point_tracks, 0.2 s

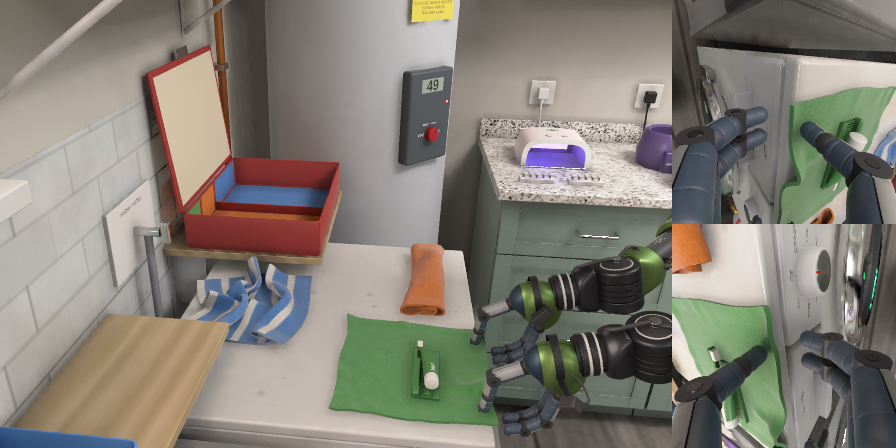R 267 213 1028, -59 70 41, 80 58 16, 31, tips 0 -24 145, 12 23 146, -12 23 146. L 245 282 878, -59 70 41, -80 -58 -15, 30, tips 0 24 145, 12 -23 146, -12 -23 146. Base. Camera 628, 1 -91 -42
0: (537.9, 300.5, 0.979)
1: (476.8, 336.6, 1.024)
2: (498.8, 352.4, 1.032)
3: (0.000, -0.024, 0.145)
4: (0.012, 0.023, 0.146)
5: (-0.012, 0.023, 0.146)
10: (558.3, 363.5, 0.829)
11: (486.1, 403.0, 0.874)
12: (511.3, 420.8, 0.882)
13: (0.000, 0.024, 0.145)
14: (0.012, -0.023, 0.146)
15: (-0.012, -0.023, 0.146)
base: (0.000, 0.000, 0.000)

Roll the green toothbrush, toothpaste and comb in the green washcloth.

0: (537.3, 300.4, 0.979)
1: (477.5, 337.3, 1.024)
2: (495.4, 350.6, 1.031)
3: (0.000, -0.019, 0.144)
4: (0.012, 0.019, 0.146)
5: (-0.012, 0.019, 0.146)
10: (557.4, 363.1, 0.829)
11: (486.3, 403.1, 0.875)
12: (507.6, 418.6, 0.881)
13: (0.000, 0.018, 0.144)
14: (0.012, -0.018, 0.146)
15: (-0.012, -0.019, 0.146)
